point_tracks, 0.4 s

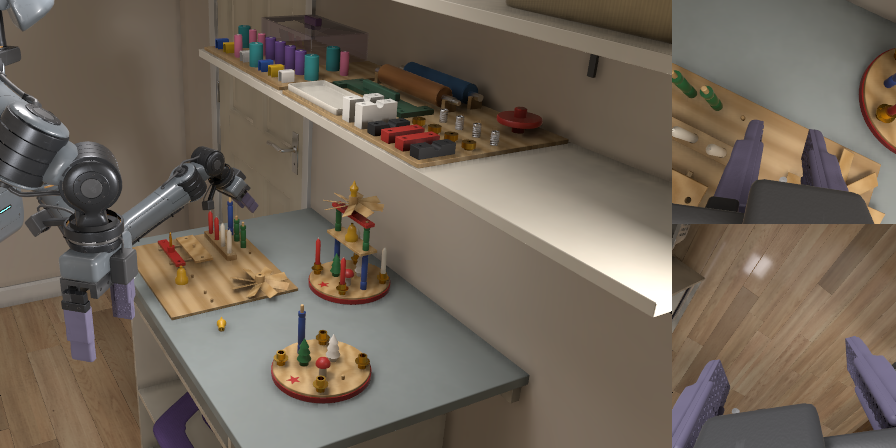R -297 135 994, -4 91 41, -23 39 -89, 94. L -245 -55 2153, 41 51 76, 72 32 -61, 33. Base. Camera 1043, 4 -91 -41
0: (95.0, 243.6, 0.945)
1: (124.1, 306.3, 1.045)
2: (80.3, 351.8, 0.943)
10: (224.4, 179.5, 2.063)
11: (253.0, 206.2, 2.137)
12: (240.5, 200.4, 2.170)
base: (0.000, 0.000, 0.000)

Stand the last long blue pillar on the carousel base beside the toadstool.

0: (95.1, 243.6, 0.945)
1: (124.1, 306.3, 1.045)
2: (80.3, 351.8, 0.943)
10: (220.0, 162.3, 2.149)
11: (242.5, 192.5, 2.224)
12: (228.4, 188.4, 2.251)
